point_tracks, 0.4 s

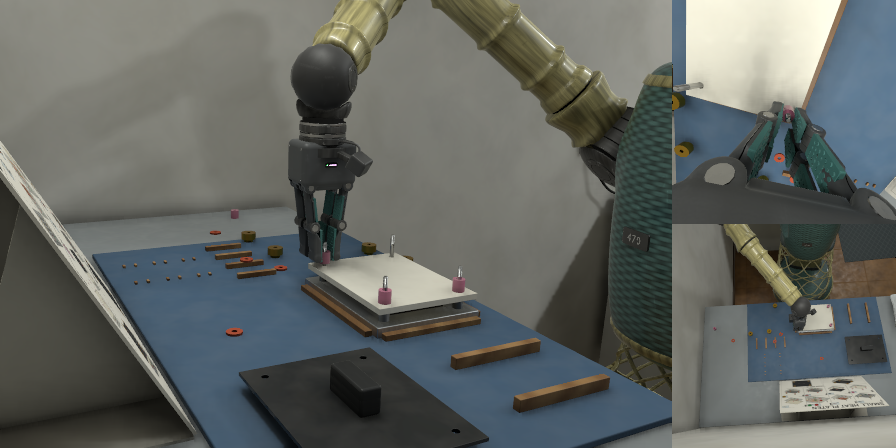R -23 29 997, -3 97 24, -88 9 -46, 15. Base. Camera 342, 3 -97 -24
0: (321.0, 159.0, 0.968)
1: (329.7, 242.7, 1.005)
2: (307.6, 245.1, 0.990)
base: (0.000, 0.000, 0.000)

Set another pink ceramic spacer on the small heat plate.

0: (320.8, 161.9, 0.969)
1: (327.7, 245.5, 1.005)
2: (309.2, 247.6, 0.992)
